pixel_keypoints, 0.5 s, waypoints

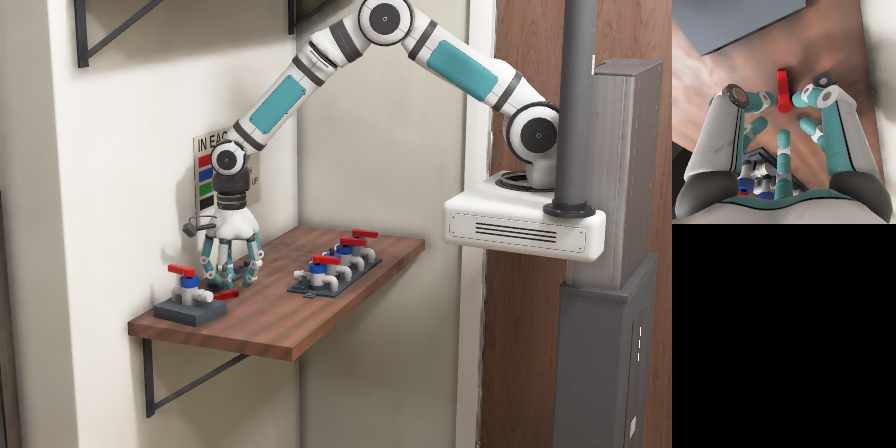R -207 110 2063, 0 97 26, 29 -25 93, 44, tips 0 -30 147, 29 -9 147, 18 24 147, -18 24 146, -29 -9 147. Base. Camera 666, 0 -97 -25

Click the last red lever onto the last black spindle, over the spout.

R395497500392589501402576499t500500500i500500500m500500500r501500500l500500500 B500500500
